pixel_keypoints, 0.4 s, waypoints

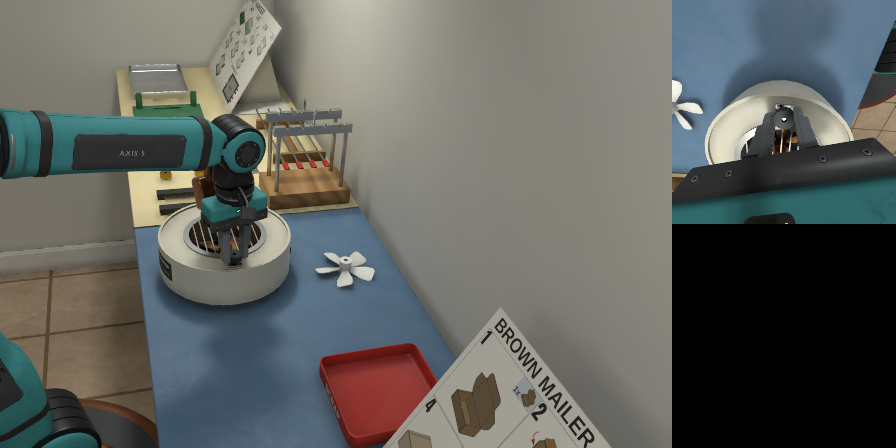R -188 54 1258, -8 85 53, -81 25 -52, 27. Camera 837, 8 -84 -53

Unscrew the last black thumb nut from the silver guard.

R398459500398533503398550498
